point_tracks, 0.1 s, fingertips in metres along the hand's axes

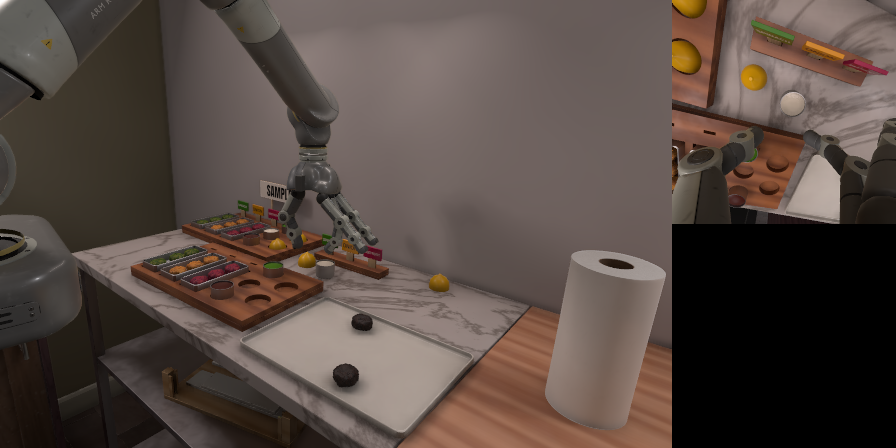R -49 38 940, -1 97 25, 91 11 -40, 53, tips 0 -40 176, 30 124 157, 0 37 178, -30 124 158. Base. Camera 392, 3 -96 -28
0: (312.3, 186.0, 0.910)
1: (297.8, 238.5, 0.955)
2: (327.7, 242.7, 0.925)
3 thumb: (0.000, -0.040, 0.176)
4 index: (0.030, 0.124, 0.157)
5 middle: (0.000, 0.037, 0.178)
6 ring: (-0.030, 0.124, 0.158)
base: (0.000, 0.000, 0.000)

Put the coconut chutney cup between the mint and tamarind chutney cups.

0: (323.4, 189.6, 0.929)
1: (309.6, 240.2, 0.978)
2: (338.1, 245.2, 0.944)
3 thumb: (0.000, -0.039, 0.176)
6 ring: (-0.030, 0.124, 0.157)
